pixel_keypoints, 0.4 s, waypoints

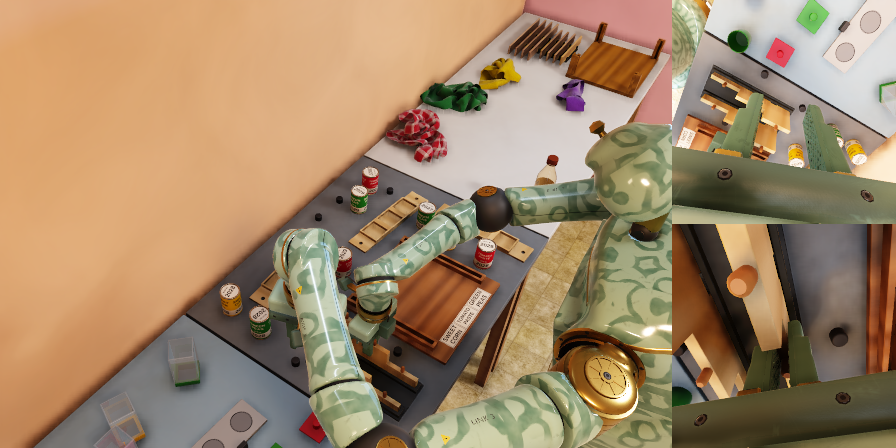R 72 258 1300, -1 72 70, 58 -56 59, 9. L -44 195 1006, -1 72 70, -95 -22 21, 38. Base. Camera 1142, 2 -72 -70

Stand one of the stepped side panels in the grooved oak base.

R546595498540654501545645496 L471607500
